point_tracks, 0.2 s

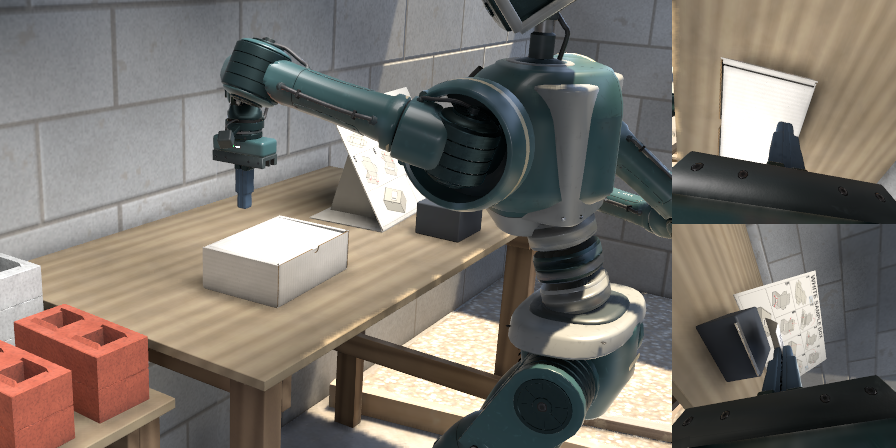R 344 -92 1944, -83 -14 54, 0 -97 -25, 0. L -168 -42 1635, -3 95 30, -86 -18 47, 0. Base. Camera 1398, 4 -95 -30
0: (544.9, 187.1, 1.879)
1: (492.2, 185.2, 1.946)
2: (492.6, 176.1, 1.941)
10: (243.7, 136.0, 1.599)
11: (239.1, 199.2, 1.640)
12: (248.0, 201.0, 1.630)
base: (0.000, 0.000, 0.000)

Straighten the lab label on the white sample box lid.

0: (547.9, 180.9, 1.871)
1: (494.7, 179.7, 1.939)
2: (495.2, 169.2, 1.933)
10: (243.8, 135.9, 1.599)
11: (239.1, 199.2, 1.640)
12: (248.0, 201.0, 1.630)
